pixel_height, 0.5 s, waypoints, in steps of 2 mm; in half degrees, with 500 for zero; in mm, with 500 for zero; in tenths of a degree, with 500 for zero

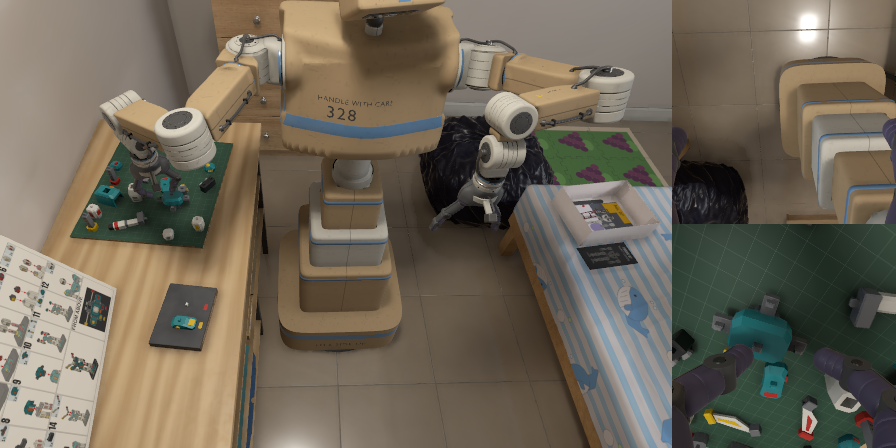R -416 907 791, -4 99 17, -91 3 -40, 40, tips 0 -29 146, 0 28 147. L 355 787 620, 0 100 0, -100 0 -6, 126, tips 0 75 146, 0 -74 147. Base. Camera 1784, 5 79 61, 100 -7 0

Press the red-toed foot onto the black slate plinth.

R158173433503519504501t500500500i500500500 L464225499 B500500500
